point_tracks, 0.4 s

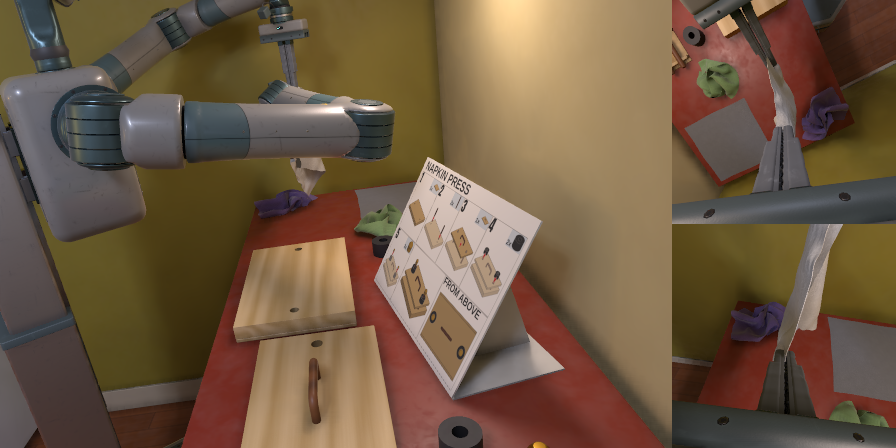R -117 -195 1441, 6 34 94, 99 -15 -1, 2. L -123 -396 1483, 14 92 36, -95 2 32, 1. Base. Camera 565, -14 -92 -36
0: (286.0, 129.8, 1.328)
1: (288.7, 152.6, 1.441)
2: (296.5, 151.4, 1.440)
10: (284.1, 38.6, 1.440)
11: (288.0, 83.5, 1.487)
12: (295.0, 82.7, 1.480)
base: (0.000, 0.000, 0.000)

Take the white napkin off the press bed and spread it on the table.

0: (287.7, 120.0, 1.308)
1: (291.0, 149.6, 1.412)
2: (298.4, 148.5, 1.412)
10: (287.0, 43.5, 1.449)
11: (290.7, 88.1, 1.492)
12: (297.6, 87.1, 1.492)
